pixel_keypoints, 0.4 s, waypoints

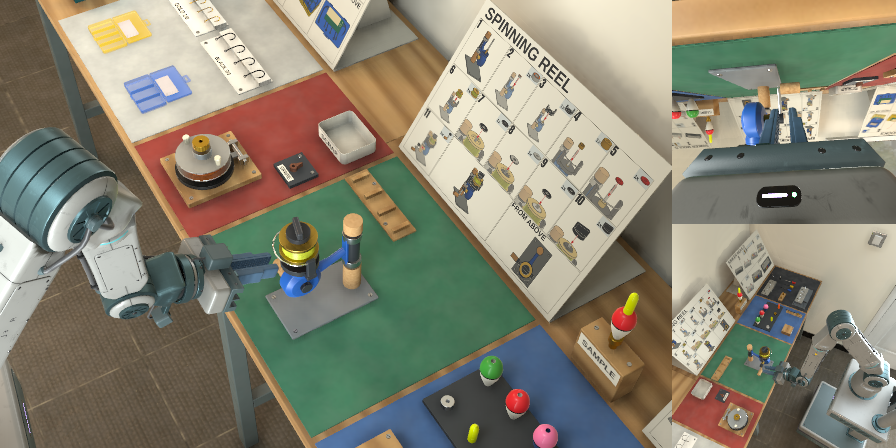R -104 61 1363, 79 -10 61, -50 -67 55, 13. Base. Camera 1168, 0 -63 -78

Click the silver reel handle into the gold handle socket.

R325528476405526478395503478 B500500500
